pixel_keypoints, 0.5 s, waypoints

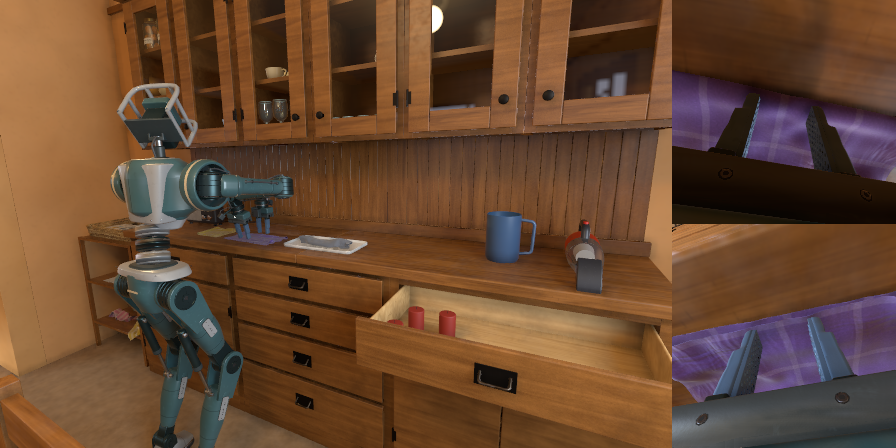R -435 56 1739, 15 91 37, -84 -8 54, 44. L -365 34 1847, 3 98 19, 83 8 -55, 44. Base. Camera 599, -3 -98 -20

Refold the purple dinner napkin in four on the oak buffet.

R403486502 L425477502 B500500500
